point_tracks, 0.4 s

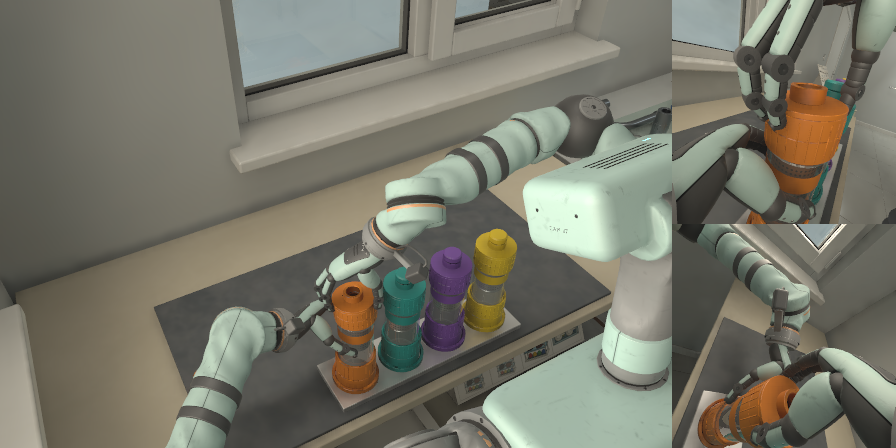R 26 119 908, 11 76 64, -99 3 13, 57, tips 14 5 104, 18 72 105, 4 76 105. L 30 177 966, 83 50 24, -18 64 -75, 55, tips 13 -6 105, 18 -74 105, 3 -74 105. Base. Camera 886, -3 -76 -65
0: (344.5, 243.3, 0.830)
1: (377.7, 301.7, 0.903)
2: (326.9, 302.5, 0.912)
3: (0.014, 0.005, 0.104)
4: (0.018, 0.072, 0.105)
5: (0.004, 0.076, 0.105)
10: (289.7, 298.2, 0.937)
11: (349.9, 352.5, 0.938)
12: (357.0, 315.9, 0.994)
13: (0.013, -0.006, 0.105)
14: (0.018, -0.074, 0.105)
15: (0.003, -0.074, 0.105)
base: (0.000, 0.000, 0.000)

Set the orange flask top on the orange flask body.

0: (353.2, 241.3, 0.835)
1: (374.7, 300.8, 0.910)
2: (333.8, 299.3, 0.915)
3: (0.013, 0.023, 0.103)
4: (0.017, 0.064, 0.105)
5: (0.004, 0.067, 0.104)
10: (289.7, 298.3, 0.937)
11: (350.7, 348.2, 0.944)
12: (356.2, 320.2, 0.987)
13: (0.014, -0.022, 0.103)
14: (0.018, -0.061, 0.105)
15: (0.003, -0.065, 0.104)
